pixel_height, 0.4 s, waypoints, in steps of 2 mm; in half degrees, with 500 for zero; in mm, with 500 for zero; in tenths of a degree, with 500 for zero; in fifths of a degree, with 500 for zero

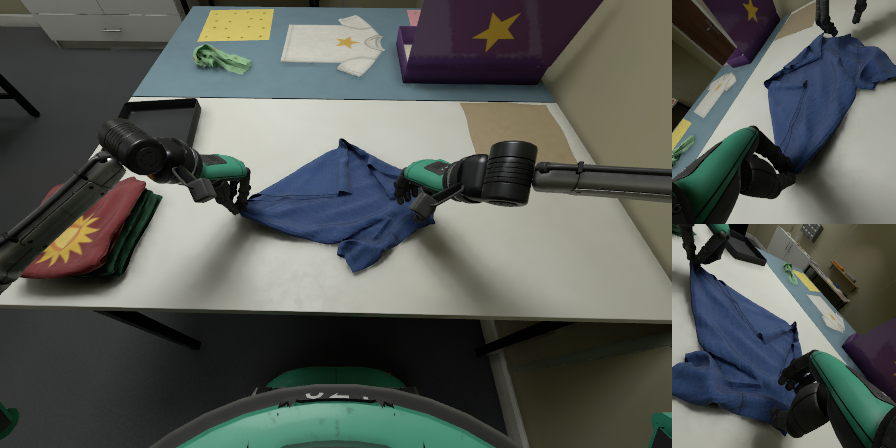R 144 446 324, -1 100 2, -44 -3 90, 32, tips 15 23 124, 21 70 125, 4 70 125, -13 70 121, -28 73 109. L -193 456 335, -6 100 -8, -61 -10 -78, 0, tips 16 -38 125, 22 -50 125, 8 -48 126, -13 -47 122, -27 -49 110. Base. Head 0 51. Camera 1297, 0 84 54, 100 0 0

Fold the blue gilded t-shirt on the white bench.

R392215430500521500499t500500500i500500500m500500500r500500500l500500500 L237205420t503466484i496520491m498509494r500500500l500500500 B500500500
